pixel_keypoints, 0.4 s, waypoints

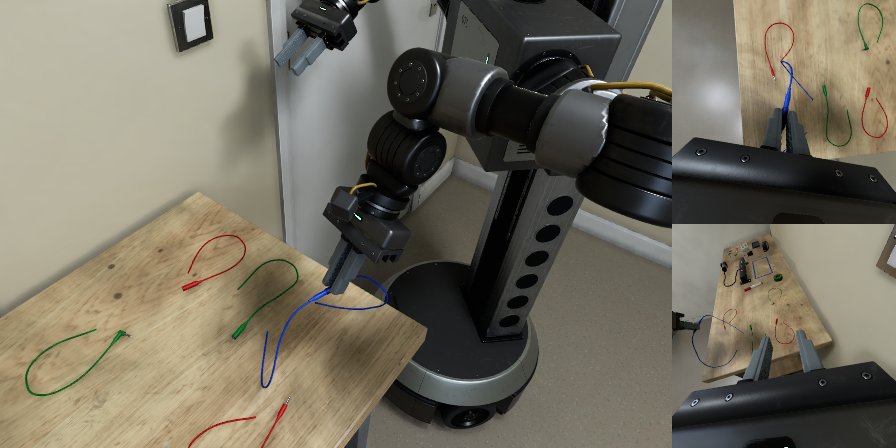R -81 -285 876, -62 77 -12, -71 -50 50, 34. L 0 79 681, -41 83 38, -60 -56 58, 8. Camera 698, 2 -73 -68

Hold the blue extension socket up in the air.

R496186500464267500444251500 L541430448492536452500550456
